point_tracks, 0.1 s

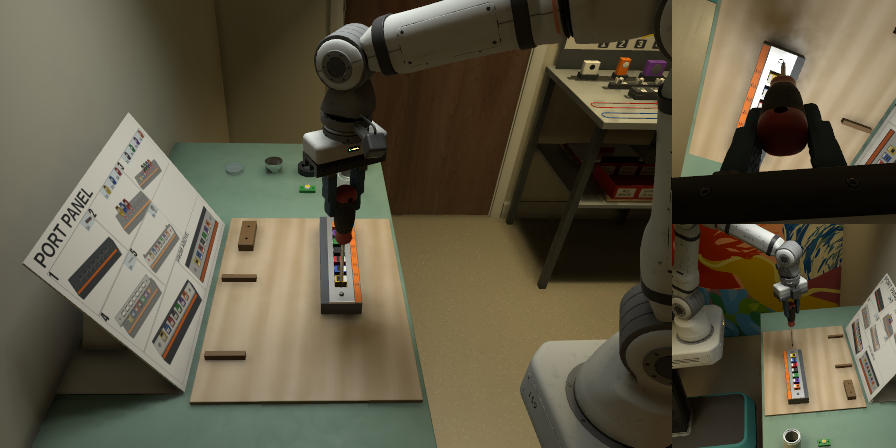R 10 -30 765, -3 80 60, -88 26 -39, 31. Base. Camera 674, 3 -80 -60
0: (344.7, 131.5, 0.693)
1: (356.2, 198.9, 0.775)
2: (326.6, 207.2, 0.755)
base: (0.000, 0.000, 0.000)

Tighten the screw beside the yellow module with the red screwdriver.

0: (347.3, 137.7, 0.700)
1: (357.3, 204.0, 0.782)
2: (331.2, 212.1, 0.763)
